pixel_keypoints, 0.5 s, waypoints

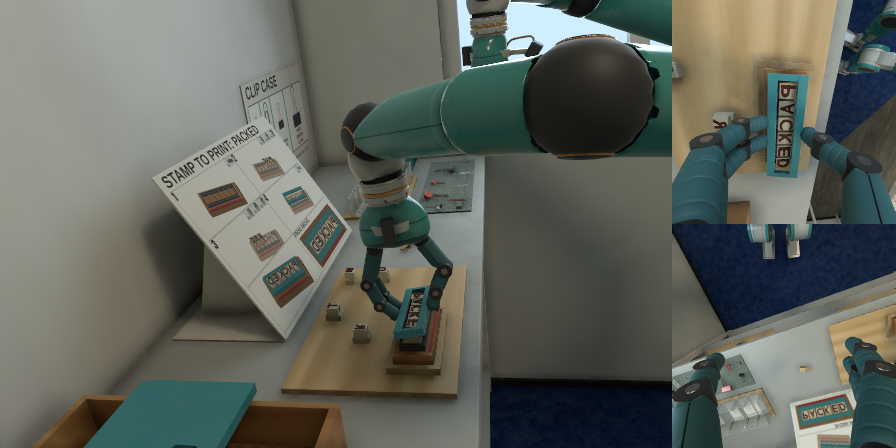R 271 -172 990, 15 93 35, -50 37 -78, 126, tips 0 -75 146, 12 74 147, -12 74 147. L 102 105 770, 25 93 28, 94 -16 -31, 34, tips 0 27 145, 12 -25 147, -12 -25 146. Camera 446, -15 -93 -35

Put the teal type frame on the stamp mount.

L558497491591618501562622495t500491497i500507499m500506499
